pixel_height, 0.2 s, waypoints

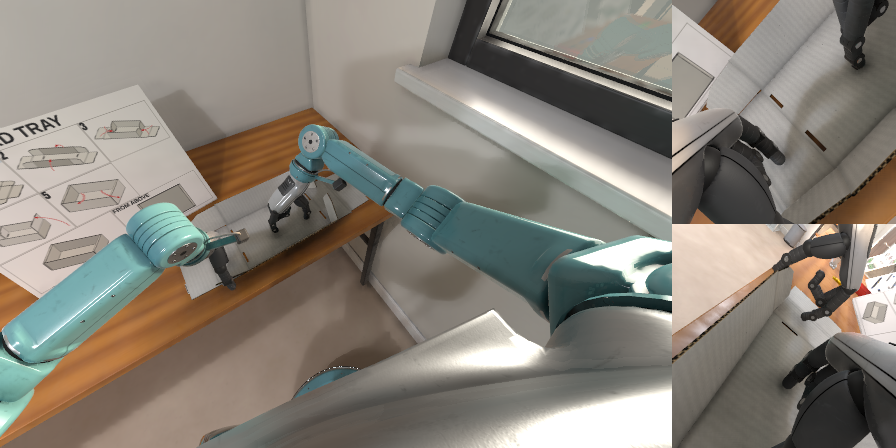R -118 511 364, 0 100 0, -86 0 -51, 48, tips 16 3 124, 15 89 125, 6 44 74. L -240 495 221, 14 96 -25, 48 -29 -83, 48, tips 15 -4 124, 15 -89 125, 6 -43 74. Base. Camera 527, 0 82 57, 100 0 0

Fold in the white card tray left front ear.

R291224003500500500498t497503500i499501500m500500500 L221258035500500500499t500499500i500500500m500500500 B500500500
